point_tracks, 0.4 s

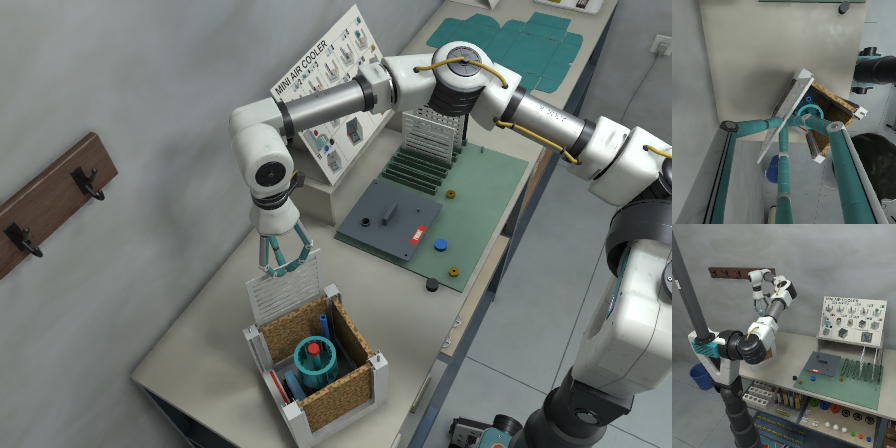R -99 82 1055, 4 62 78, 51 66 -55, 4, tips 0 -8 200, 8 4 200, -8 4 200. Base. Camera 1217, -7 -63 -78
0: (275.8, 227.4, 0.961)
1: (280.5, 261.4, 1.061)
2: (286.4, 270.3, 1.048)
3: (0.000, -0.008, 0.200)
4: (0.008, 0.004, 0.200)
5: (-0.008, 0.004, 0.200)
base: (0.000, 0.000, 0.000)

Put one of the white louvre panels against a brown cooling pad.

0: (272.4, 230.9, 0.961)
1: (279.2, 264.4, 1.062)
2: (284.0, 271.8, 1.051)
3: (0.000, 0.000, 0.197)
4: (0.005, -0.003, 0.198)
5: (-0.006, -0.003, 0.198)
